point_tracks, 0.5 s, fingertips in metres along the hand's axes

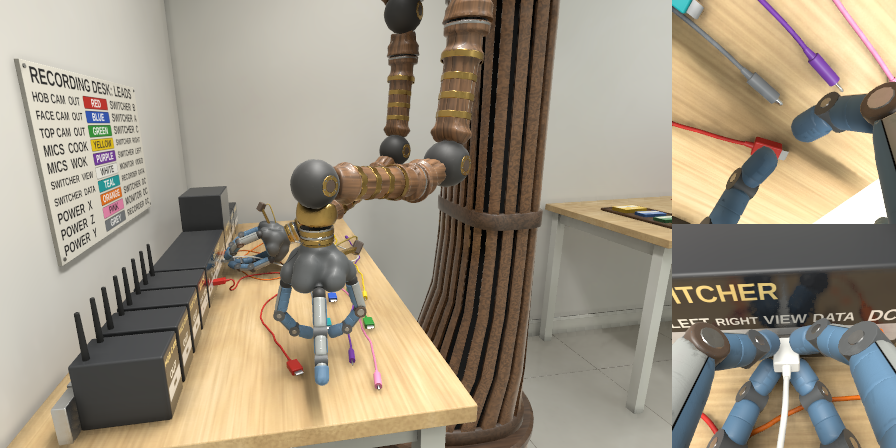R -310 103 1196, -91 40 -4, 17 49 85, 16, tips 0 -18 179, 21 -1 179, -1 18 179, -18 1 178. L -28 206 736, 3 97 25, 100 -4 4, 24, tips 0 22 163, 146 0 157, 0 -22 163, -144 0 160. Base. Camera 436, -3 -97 -25
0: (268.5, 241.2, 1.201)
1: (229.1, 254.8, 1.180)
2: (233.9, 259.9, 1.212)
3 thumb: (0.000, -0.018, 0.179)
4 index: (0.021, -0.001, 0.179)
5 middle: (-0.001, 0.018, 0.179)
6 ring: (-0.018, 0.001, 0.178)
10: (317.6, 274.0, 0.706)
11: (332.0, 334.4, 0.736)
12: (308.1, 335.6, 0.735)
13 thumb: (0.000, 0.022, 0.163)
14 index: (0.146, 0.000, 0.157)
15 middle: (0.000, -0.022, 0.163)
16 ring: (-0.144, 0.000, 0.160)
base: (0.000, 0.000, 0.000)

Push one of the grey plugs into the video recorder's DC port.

0: (266.4, 240.2, 1.199)
1: (229.3, 257.5, 1.188)
2: (232.5, 260.3, 1.206)
3 thumb: (0.000, -0.015, 0.177)
4 index: (0.016, 0.000, 0.177)
5 middle: (0.000, 0.013, 0.176)
6 ring: (-0.013, 0.000, 0.176)
10: (317.6, 274.1, 0.705)
11: (332.0, 334.4, 0.736)
12: (308.1, 335.6, 0.735)
15 middle: (0.000, -0.022, 0.164)
16 ring: (-0.146, 0.000, 0.157)
